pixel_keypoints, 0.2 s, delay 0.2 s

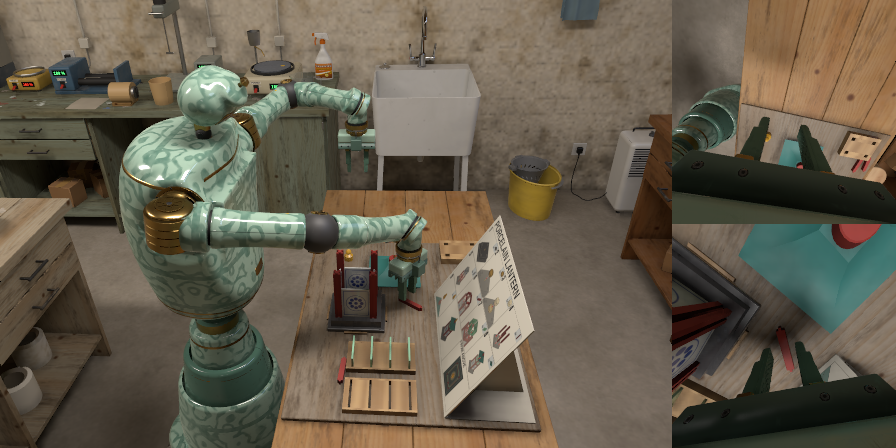R 194 185 1511, 4 85 53, 69 -40 60, 32. L 68 -176 1731, 4 84 53, 100 1 -10, 40. Base. Camera 1839, -4 -85 -53

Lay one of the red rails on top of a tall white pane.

R571551504565609506574599502 L520361500
